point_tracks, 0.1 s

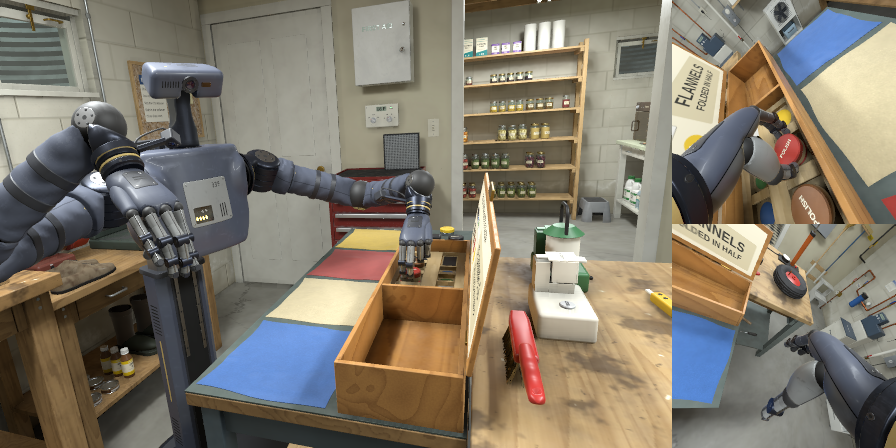R -248 50 621, 7 97 25, 78 10 -62, 96, tips 15 -12 123, 21 106 124, 4 106 125, -13 107 122, -28 104 102. L 181 113 1033, 6 97 25, 31 -26 91, 45, tips 15 -16 124, 24 -75 125, 6 -76 125, -10 -43 56, -22 -42 51. Base. Camera 432, -7 -97 -25
0: (153.1, 176.5, 0.591)
1: (147.5, 251.4, 0.657)
2: (189.5, 263.5, 0.585)
3: (0.015, -0.012, 0.123)
4: (0.021, 0.106, 0.124)
5: (0.004, 0.106, 0.125)
6: (-0.013, 0.107, 0.122)
7: (-0.028, 0.104, 0.102)
10: (407.6, 221.7, 1.003)
11: (410.5, 264.2, 1.063)
12: (406.6, 273.6, 1.003)
13: (0.015, -0.016, 0.124)
14: (0.024, -0.075, 0.125)
15: (0.006, -0.076, 0.125)
16: (-0.010, -0.043, 0.056)
17: (-0.022, -0.042, 0.051)
base: (0.000, 0.000, 0.000)

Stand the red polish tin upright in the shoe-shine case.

0: (153.1, 176.4, 0.591)
1: (147.5, 251.3, 0.657)
2: (189.5, 263.4, 0.585)
10: (407.7, 223.1, 1.004)
11: (410.2, 266.5, 1.057)
12: (407.2, 273.9, 1.011)
13: (0.016, -0.034, 0.121)
14: (0.023, -0.067, 0.124)
15: (0.006, -0.067, 0.123)
17: (-0.021, -0.042, 0.051)
